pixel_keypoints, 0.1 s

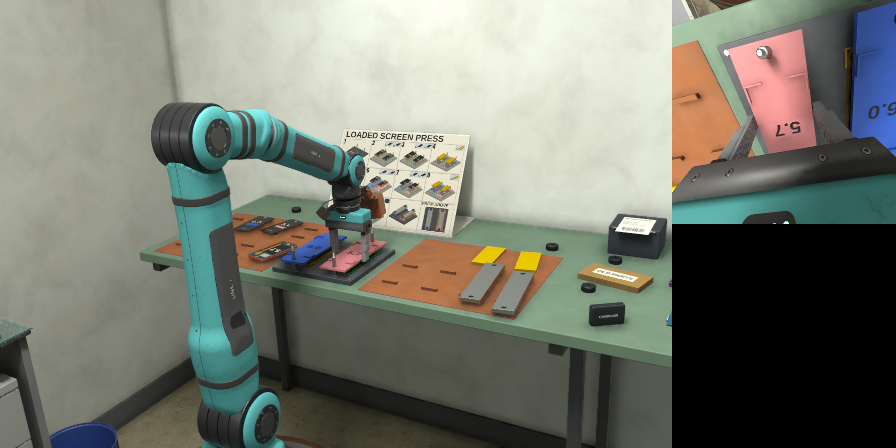R 37 77 1791, 7 95 32, -84 -11 52, 78. Base. Camera 683, -7 -95 -32

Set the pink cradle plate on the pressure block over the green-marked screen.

R510478500531548499496539501 B500500500
